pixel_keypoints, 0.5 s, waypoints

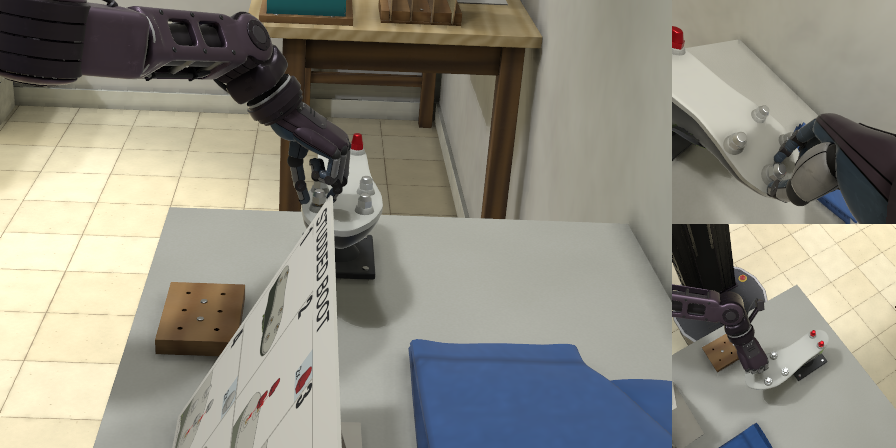R -19 -36 1314, -4 90 43, 100 4 2, 11, tips 9 23 105, 17 54 106, 5 38 58, -8 34 53, -18 33 48. Base. Camera 1499, 4 -90 -43

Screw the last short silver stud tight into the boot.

R486309500475454500492454500t504520497i500480495m500500499l500500500 B500500500
